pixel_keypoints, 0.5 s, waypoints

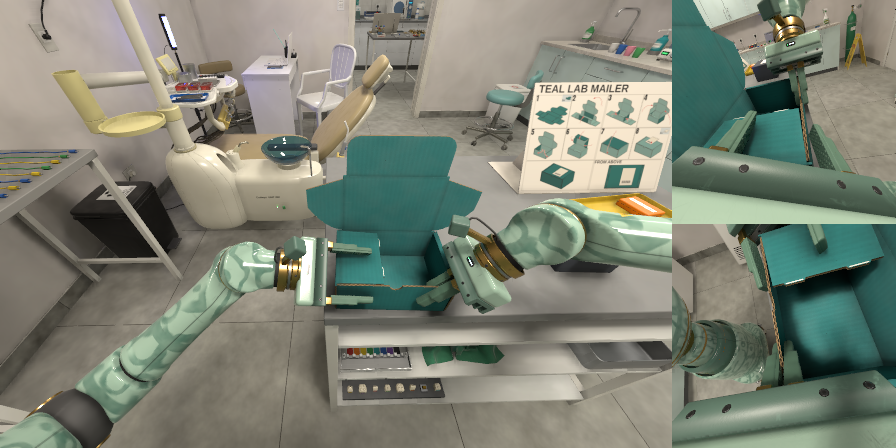R 157 130 441, -62 58 53, 2 -67 74, 3. L 51 91 444, 97 10 22, -2 94 -34, 74. Base. Head 0 43. Camera 1294, 0 -73 -68

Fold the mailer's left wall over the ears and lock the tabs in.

R647559504587616503584603495 L473561482531617529529548556 B500500500
